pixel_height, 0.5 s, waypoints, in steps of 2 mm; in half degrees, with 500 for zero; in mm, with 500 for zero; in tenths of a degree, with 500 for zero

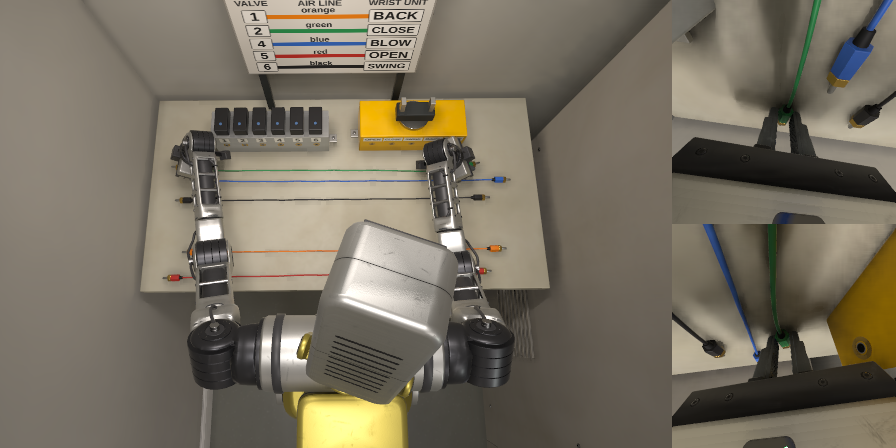R 373 1161 471, 60 78 17, -27 0 96, 17. L -438 1161 466, -52 85 5, -11 0 -99, 17. Base. Camera 2001, 0 97 25, 100 0 0

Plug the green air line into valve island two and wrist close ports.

R456165444500464500483 L188167444501539500483 B500500500
